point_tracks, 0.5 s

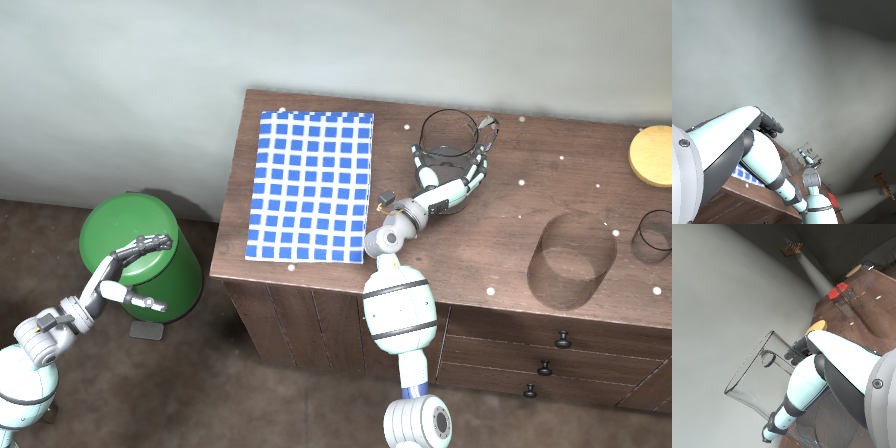R 206 -135 1682, 11 -84 53, 99 6 -10, 96, tips 11 -14 122, 19 103 125, 3 101 126, -14 103 122. L -283 80 1503, 100 -4 1, 4 90 -43, 96, tips 15 12 123, 21 -106 124, 4 -106 125, -13 -107 122. Camera 2473, -5 -38 -92
0: (445.4, 203.8, 1.618)
1: (416.3, 147.2, 1.687)
2: (480.4, 150.7, 1.676)
3: (0.011, -0.014, 0.122)
4: (0.019, 0.103, 0.125)
5: (0.003, 0.101, 0.126)
6: (-0.014, 0.103, 0.122)
10: (87.1, 274.8, 1.502)
11: (159.4, 305.6, 1.478)
12: (162.5, 239.5, 1.528)
13: (0.015, 0.012, 0.123)
14: (0.021, -0.106, 0.124)
15: (0.004, -0.106, 0.125)
16: (-0.013, -0.107, 0.122)

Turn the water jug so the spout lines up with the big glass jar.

0: (445.0, 203.0, 1.611)
1: (418.5, 146.2, 1.680)
2: (477.4, 149.4, 1.669)
3: (0.019, 0.023, 0.128)
4: (0.020, 0.086, 0.128)
5: (0.005, 0.087, 0.126)
6: (-0.012, 0.094, 0.123)
10: (86.4, 275.7, 1.501)
11: (158.7, 306.5, 1.477)
12: (161.8, 240.2, 1.526)
